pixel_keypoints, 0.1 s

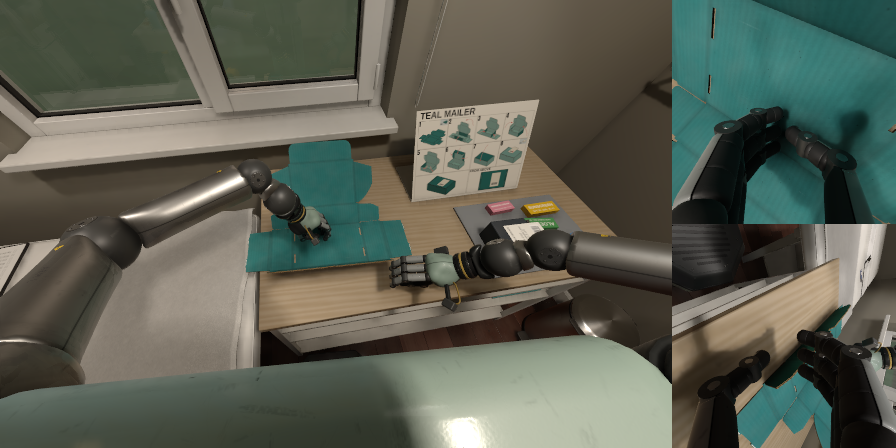R 169 145 623, -74 33 59, -67 -47 -57, 31, tips 0 -26 145, 23 23 146, 0 23 146, -23 23 146. L -55 32 765, 34 40 85, -84 54 9, 4, tips 0 11 144, 23 -10 147, 0 -11 147, -23 -10 147. Base. Head -5 55. Camera 669, 0 -57 -82

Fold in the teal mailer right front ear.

R607562518566582509559575515t500502500i500499500m500499500r500499500 L465494508476522507487511506t500518506i500500500m500500500r500500500 B500500500 E500500
